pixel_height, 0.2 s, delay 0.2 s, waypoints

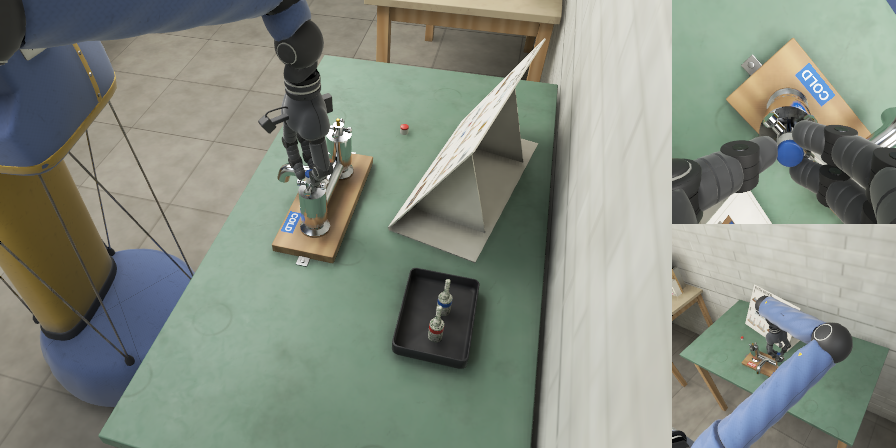R -72 721 831, 1 100 0, -48 1 88, 9, tips 0 -16 176, 15 15 178, -15 15 178. Base. Camera 894, -3 72 69, 100 3 0

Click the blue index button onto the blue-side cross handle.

R310167183500501500510t500494500i500505500m500506500 B500501500
